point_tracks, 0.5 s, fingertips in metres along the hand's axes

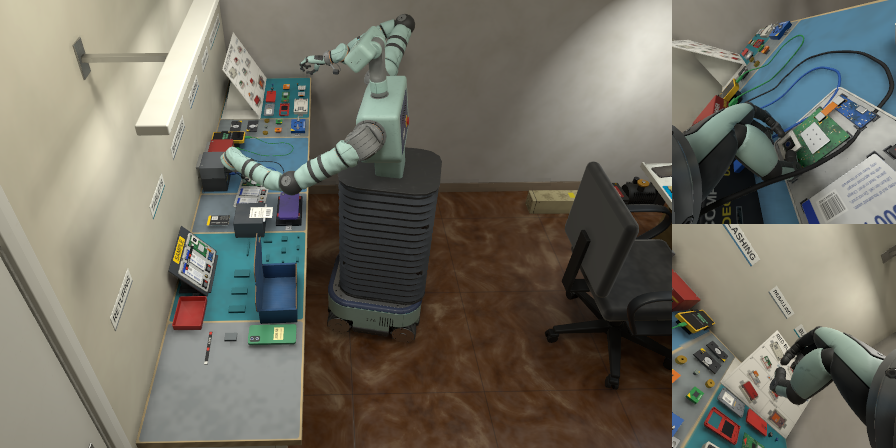R -142 -689 2556, -54 52 66, -84 -40 -37, 0, tips 15 30 90, 15 49 92, 6 37 63. L -378 -188 2388, 6 75 66, -4 66 -75, 14, tips 14 -20 91, 15 -56 92, 6 -37 53. Base. Camera 1450, 0 -75 -66
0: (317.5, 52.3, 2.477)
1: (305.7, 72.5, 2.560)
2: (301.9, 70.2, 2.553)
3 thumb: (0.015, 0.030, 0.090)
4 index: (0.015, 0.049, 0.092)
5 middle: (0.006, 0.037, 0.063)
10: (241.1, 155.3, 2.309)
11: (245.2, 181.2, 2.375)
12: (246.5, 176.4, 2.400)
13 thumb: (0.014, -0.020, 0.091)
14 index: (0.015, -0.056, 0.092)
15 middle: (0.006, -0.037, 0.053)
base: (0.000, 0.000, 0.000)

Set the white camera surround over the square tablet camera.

0: (317.5, 52.3, 2.477)
1: (305.7, 72.4, 2.560)
2: (301.9, 70.2, 2.553)
3 thumb: (0.015, 0.030, 0.091)
4 index: (0.016, 0.050, 0.091)
10: (240.9, 155.4, 2.310)
11: (245.0, 181.4, 2.376)
12: (246.3, 176.4, 2.402)
13 thumb: (0.014, -0.019, 0.091)
14 index: (0.015, -0.057, 0.092)
15 middle: (0.006, -0.037, 0.054)
